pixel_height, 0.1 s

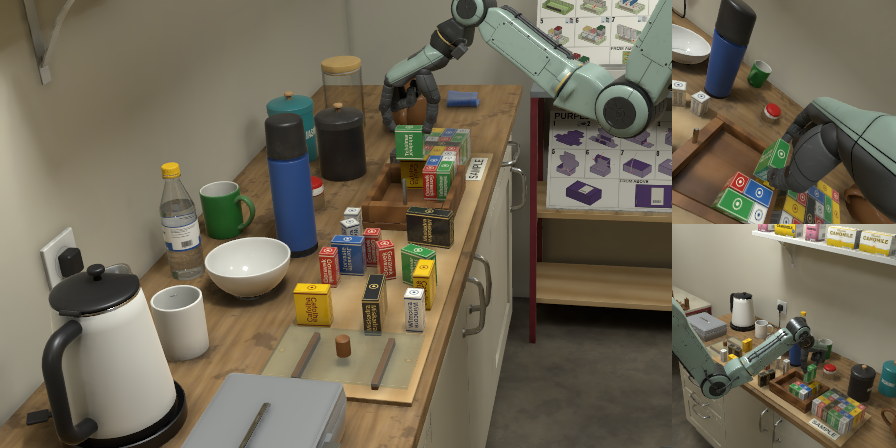R 94 604 1732, -4 100 1, -96 -4 27, 33, tips 20 20 148, 20 89 150, 8 54 76, -14 52 68. Camera 776, -4 42 91, 100 9 0

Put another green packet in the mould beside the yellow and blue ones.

R408126167500500500485t501508499i501493499m500499501r500499501
